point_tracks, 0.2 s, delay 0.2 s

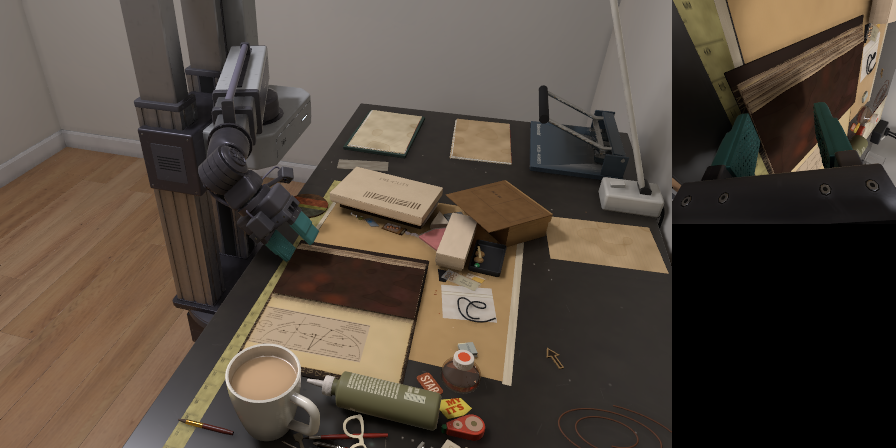R -68 33 978, 68 69 25, 68 -48 -55, 55. Base. Camera 617, 0 -83 -56
0: (249.0, 195.0, 0.948)
1: (284.0, 251.1, 0.998)
2: (311.0, 231.6, 0.957)
base: (0.000, 0.000, 0.000)

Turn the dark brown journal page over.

0: (249.0, 193.7, 0.948)
1: (286.4, 249.2, 0.996)
2: (312.1, 228.6, 0.953)
